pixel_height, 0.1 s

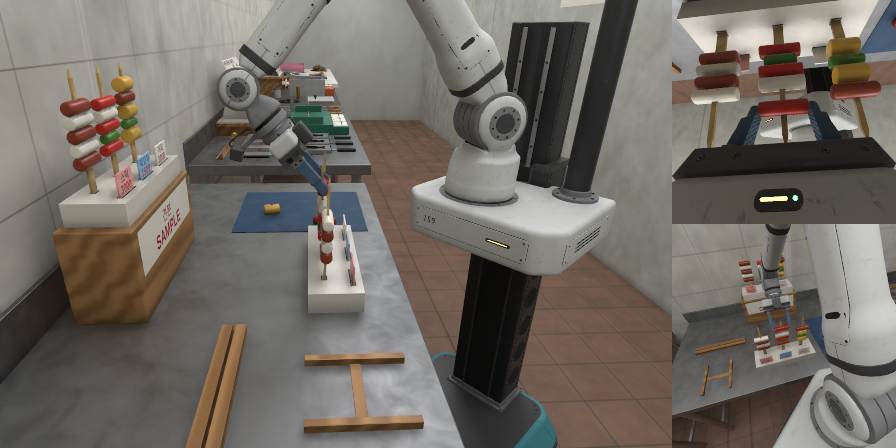R -23 259 806, 64 76 4, -6 -1 100, 61. Base. Camera 451, 1 39 92, 100 -1 0

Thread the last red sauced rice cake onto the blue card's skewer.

R320186182500500500492 B500500500
